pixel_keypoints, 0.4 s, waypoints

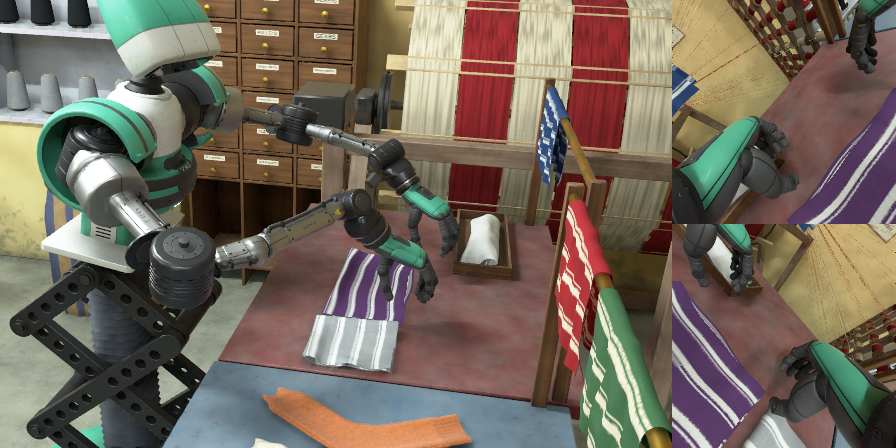R 129 130 1371, 3 92 40, 99 -9 14, 41, tips 15 19 124, 21 75 125, 4 75 126, -13 76 122, -28 78 109. L 205 52 1562, 7 94 33, -86 -11 50, 42, tips 15 -19 124, 21 -75 125, 4 -75 125, -13 -76 122, -28 -78 110. Base. Camera 1513, 3 -92 -39

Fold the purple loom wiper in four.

R544476576531563566553549583t500500500i500500500m500500500r500500500l500500500 L584446517574519521592531510t500500500i500500500m500500500r500500500l500500500 B500500500
